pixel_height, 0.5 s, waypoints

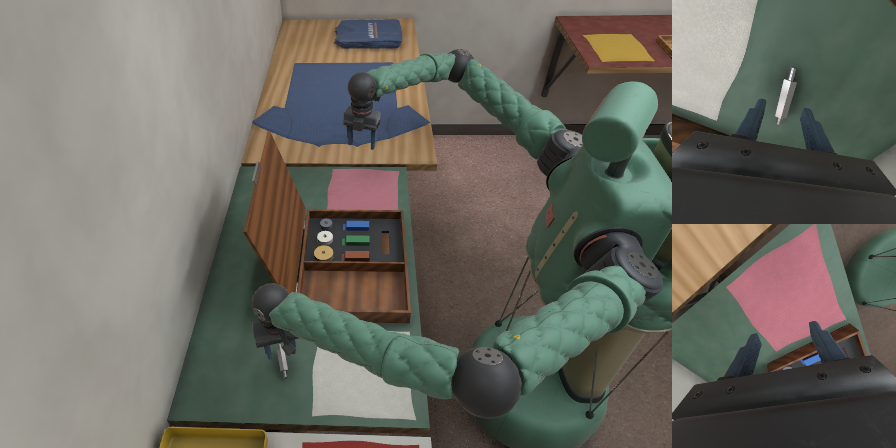R 57 987 1377, 0 100 0, 93 0 -37, 68. L -175 1133 680, 0 100 0, -97 0 -24, 50. Base. Camera 1189, -2 70 71, 100 3 0

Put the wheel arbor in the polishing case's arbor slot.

R361142202 L281360015500501500500 B500500500
